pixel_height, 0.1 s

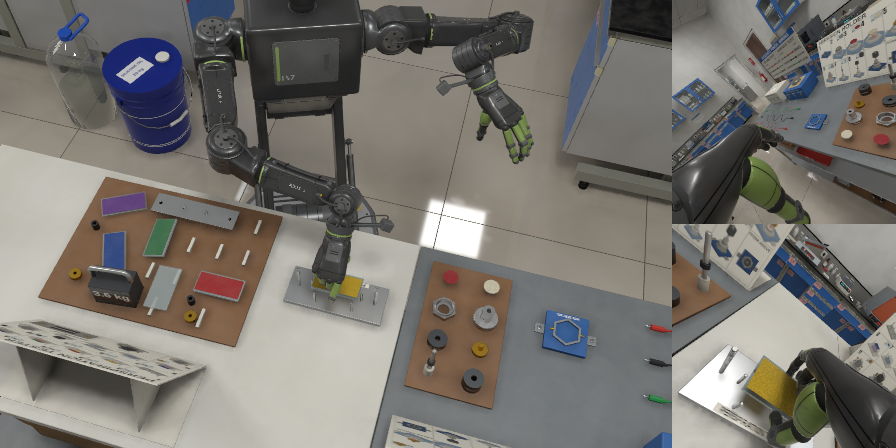R 28 1444 798, 0 100 1, -27 1 -96, 34, tips 16 13 113, 15 80 114, 6 45 63, -10 43 56, -22 42 51. L 399 1240 1054, 16 97 -20, -59 26 77, 96, tips 15 12 123, 21 -106 124, 4 -106 125, -13 -107 122, -28 -104 102. Base. Camera 1510, 1 83 56, 100 -2 0

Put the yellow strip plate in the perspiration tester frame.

R336285061499499500485t501519497i503482495m500499500r500500500l500500500 L497146270500500500500 B500500500
